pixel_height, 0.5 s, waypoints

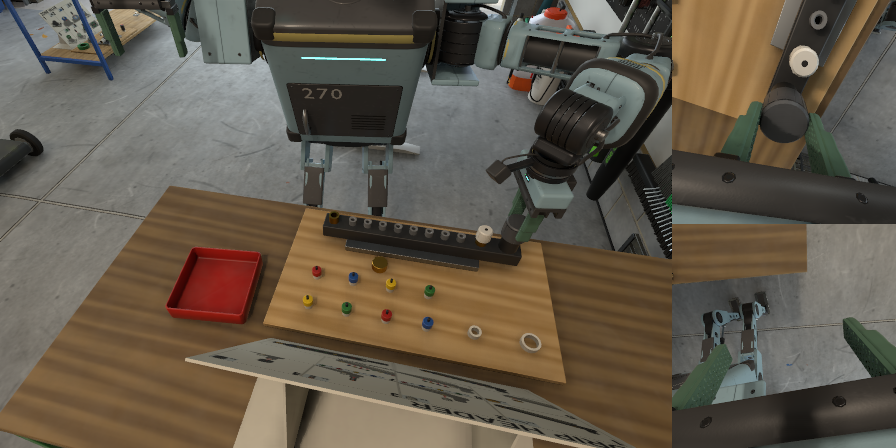R -344 305 715, 0 100 0, -100 0 7, 110. L 320 508 460, 0 100 0, 5 0 100, 43. Base. Camera 629, -1 74 67, 100 1 0

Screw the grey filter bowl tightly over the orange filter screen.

R148047324 L517223120499603500515 B500500500
